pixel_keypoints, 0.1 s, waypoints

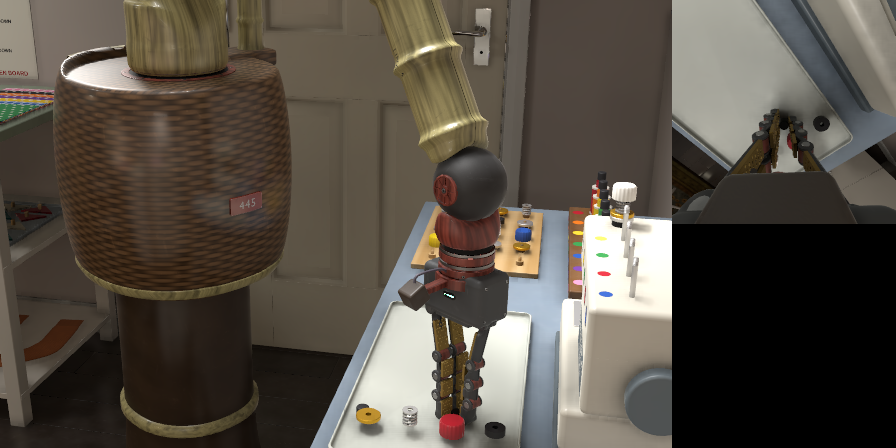R 149 217 1107, 0 94 34, 63 26 -73, 14. Base. Camera 608, -1 -94 -34

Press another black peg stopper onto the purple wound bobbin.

R634568562625693556635701565 B500501500
